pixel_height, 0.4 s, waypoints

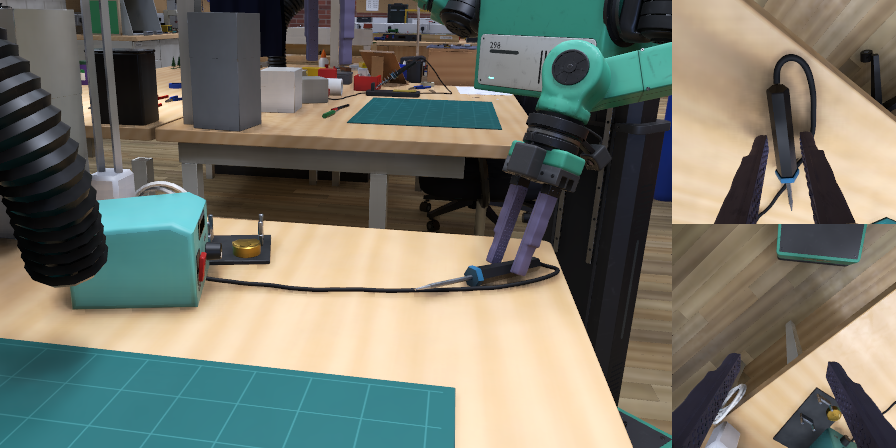R -11 58 1023, 0 100 0, 57 0 -82, 80. L 210 275 725, -30 93 -19, 52 0 -85, 29. Camera 299, 0 31 95, 100 -2 0

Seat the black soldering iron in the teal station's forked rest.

R327054240 L508265016500500500500
